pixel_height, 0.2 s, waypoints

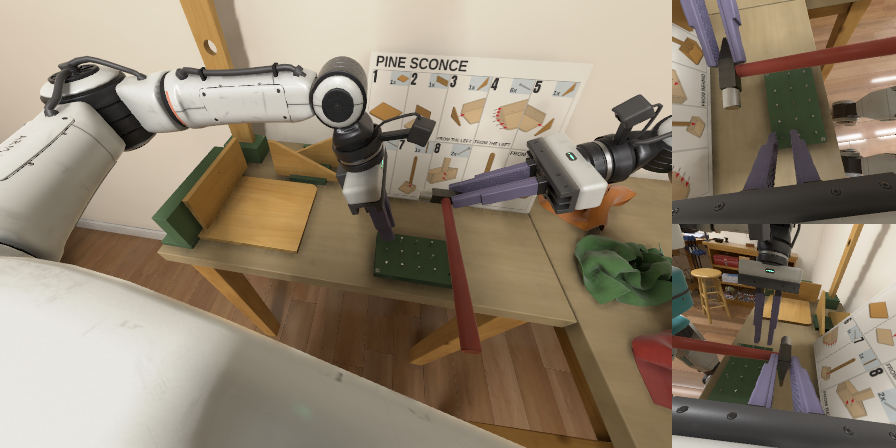R 226 295 298, -86 50 13, 15 0 99, 20. L 100 354 265, 37 93 -7, -18 0 -98, 21. Base. Head 20 52. Camera 415, 0 79 62, 100 0 0

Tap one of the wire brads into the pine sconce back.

R458194121499500500480 L386230051 B500500500 E499500
